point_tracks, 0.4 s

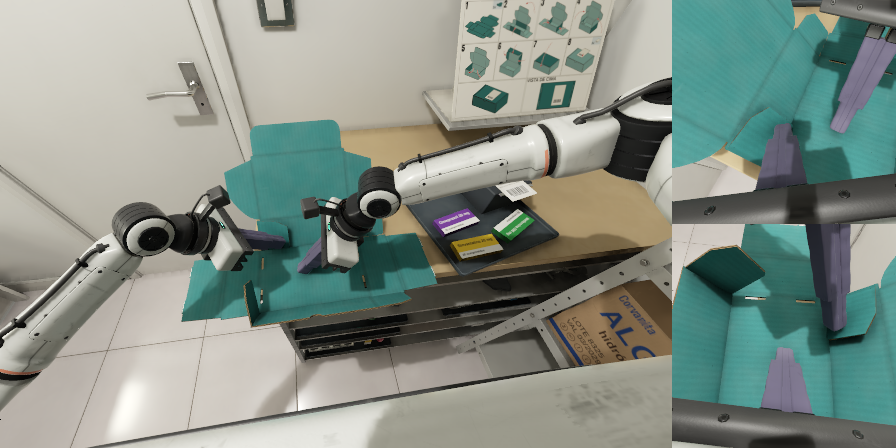R -68 94 552, -51 54 67, -5 -79 61, 0. L -131 41 572, 52 13 84, 62 62 -48, 0. Base. Head -8 52. Camera 1352, 0 -62 -79
0: (331.3, 238.5, 0.472)
1: (303.6, 270.4, 0.546)
2: (303.8, 262.1, 0.558)
10: (230.3, 236.5, 0.471)
11: (279.0, 244.1, 0.567)
12: (274.5, 238.3, 0.577)
base: (0.000, 0.000, 0.000)
head: (-0.139, 0.909)

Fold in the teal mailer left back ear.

0: (343.3, 232.4, 0.462)
1: (313.4, 266.1, 0.535)
2: (313.4, 257.8, 0.548)
10: (200.6, 213.6, 0.440)
11: (262.1, 231.5, 0.520)
12: (260.1, 224.3, 0.532)
head: (-0.142, 0.908)
